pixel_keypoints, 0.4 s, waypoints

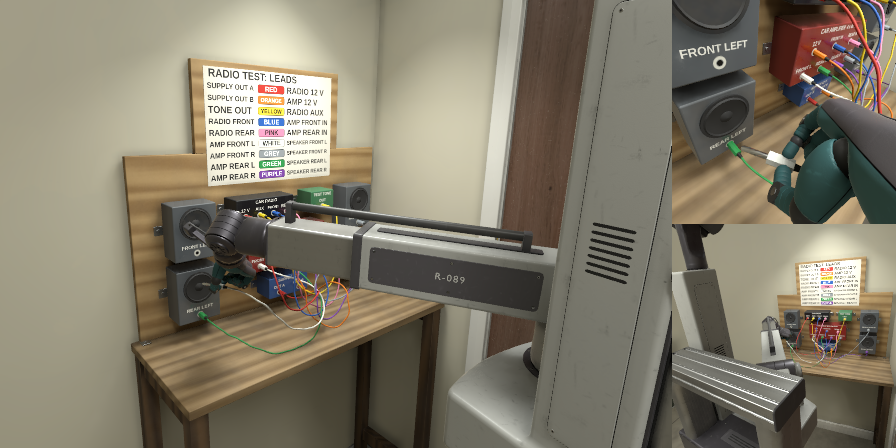R -269 152 1012, -45 82 35, 36 -19 91, 0, tips 17 37 105, 19 57 102, 7 33 70, -8 29 64, -17 31 57. Base. Camera 1419, 2 -97 -24

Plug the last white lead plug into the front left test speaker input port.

R392515501375575519382572515t505526477i506478479m500500500r500500499l500500501 B500500500
